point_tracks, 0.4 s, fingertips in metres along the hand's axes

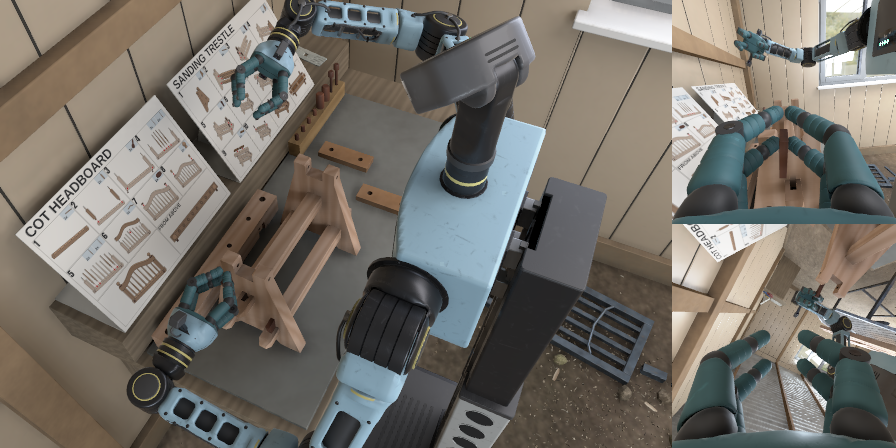R -163 -228 1093, -39 87 -30, 84 47 28, 28, tips 19 -22 131, 19 22 131, -19 22 131, -19 -23 131. L -205 102 1043, 45 -79 42, 89 41 -19, 0, tips 19 8 131, 19 -8 131, -19 -11 128, -19 10 128. Base. Camera 1201, 0 -60 -80
0: (275.9, 53.3, 1.129)
1: (238.3, 96.1, 1.086)
2: (260.4, 109.4, 1.099)
3 thumb: (0.019, -0.022, 0.131)
4 index: (0.019, 0.022, 0.131)
5 middle: (-0.019, 0.022, 0.131)
6 ring: (-0.019, -0.023, 0.131)
10: (184.8, 336.9, 0.992)
11: (226.6, 281.5, 1.041)
12: (217.0, 276.7, 1.044)
13 thumb: (0.019, 0.008, 0.131)
14 index: (0.019, -0.008, 0.131)
15 middle: (-0.019, -0.011, 0.128)
16 ring: (-0.019, 0.010, 0.128)
base: (0.000, 0.000, 0.000)

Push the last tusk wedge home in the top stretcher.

0: (280.3, 50.7, 1.158)
1: (235.2, 78.1, 1.098)
2: (255.7, 92.4, 1.097)
5 middle: (-0.019, 0.023, 0.131)
10: (199.3, 337.8, 1.036)
11: (238.3, 283.9, 1.082)
12: (229.2, 279.8, 1.088)
15 middle: (-0.019, 0.004, 0.120)
16 ring: (-0.019, -0.005, 0.120)
